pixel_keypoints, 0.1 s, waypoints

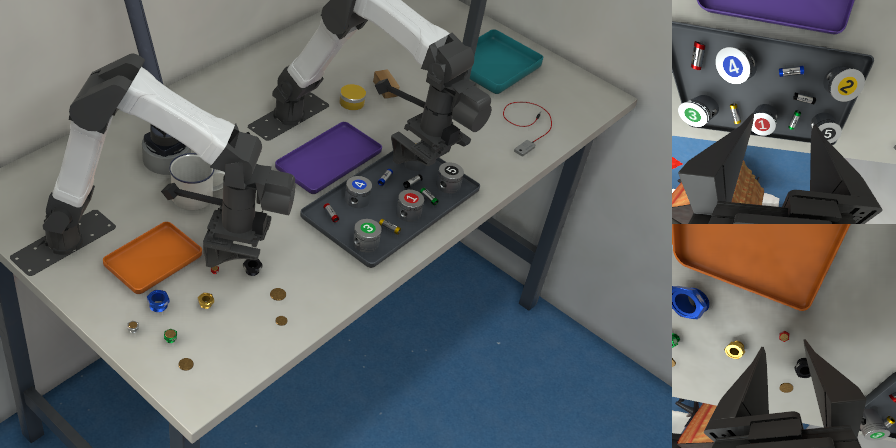R -226 52 1852, -10 72 69, 19 -67 72, 50. L 148 -146 2012, -13 71 69, 72 -41 56, 75. Camera 1395, 9 -71 -69

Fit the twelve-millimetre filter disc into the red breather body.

R363424475357518476368480477 L584319500
